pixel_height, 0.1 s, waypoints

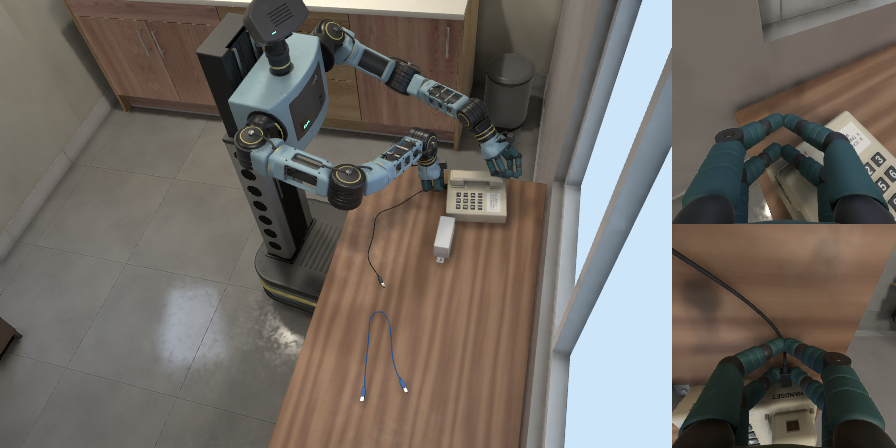R 131 1404 1165, 19 98 5, 20 -9 97, 0, tips 19 -5 129, 19 5 130, -19 13 131, -19 -10 131. L 352 1335 1126, 50 71 -50, -70 -1 -72, 0, tips 19 6 130, 19 -8 131, -19 -9 130, -19 4 127. Base. Camera 1422, -10 80 59, 99 13 0

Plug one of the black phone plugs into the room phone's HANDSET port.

R435186015501500501520t500487502i500513501m500506500r500490500 L510175078501500500500t500498499i500504498m500503499r500502502 B500500500
